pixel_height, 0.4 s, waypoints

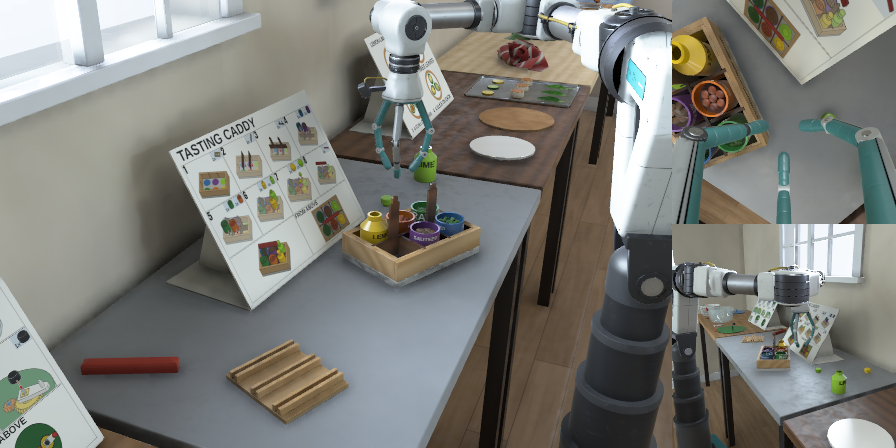R 131 566 1422, -1 100 0, 22 1 97, 43, tips 0 -28 199, 24 14 199, -24 14 200. Base. Camera 693, 0 44 90, 100 0 0

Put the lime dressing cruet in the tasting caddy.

R419140122500500500499t500500500i500500500m500500500 B500500500
